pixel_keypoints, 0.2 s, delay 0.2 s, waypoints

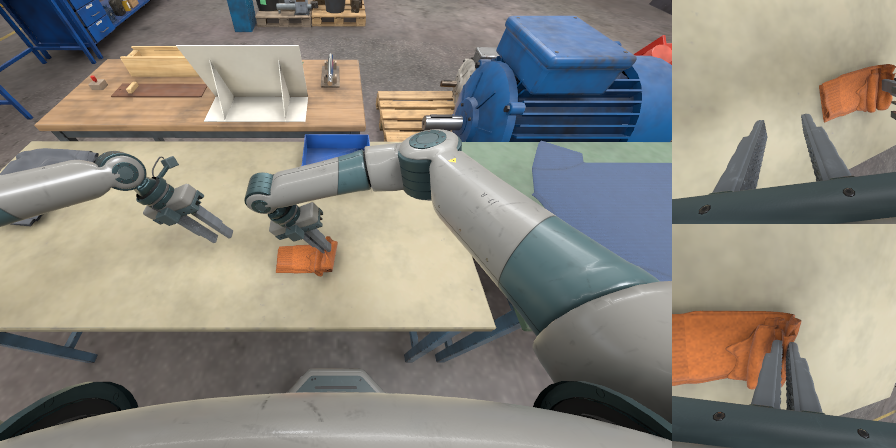R -31 66 751, 48 51 71, 88 -28 -39, 6. L -312 29 708, 44 52 73, 90 -25 -36, 44. Base. Head 0 54. Camera 704, 0 -58 -81

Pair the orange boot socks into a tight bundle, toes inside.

R452507522478537510485533507 L346478500393511501375519500 B500500500 E496499
